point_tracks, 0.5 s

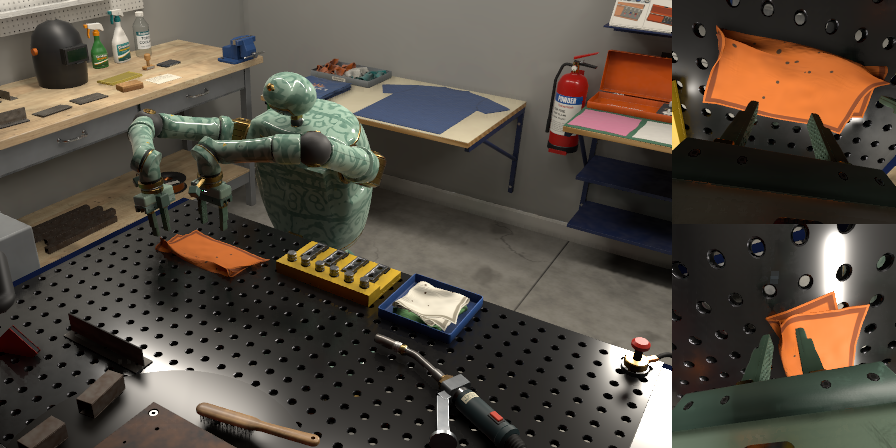R -506 15 2027, 11 91 40, 56 -38 74, 30. L -345 -5 1973, -1 88 47, -83 -27 49, 64. Base. Camera 1026, 1 -88 -47
0: (151.8, 189.7, 1.979)
1: (153.9, 231.7, 2.008)
2: (166.8, 224.9, 2.045)
10: (209.7, 182.5, 1.917)
11: (201.9, 217.4, 1.993)
12: (223.9, 225.4, 1.952)
base: (0.000, 0.000, 0.000)

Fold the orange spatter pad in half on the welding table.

0: (153.8, 201.3, 1.993)
1: (155.9, 242.9, 2.022)
2: (168.7, 235.9, 2.059)
10: (209.7, 182.5, 1.917)
11: (201.9, 217.3, 1.994)
12: (223.9, 225.3, 1.952)
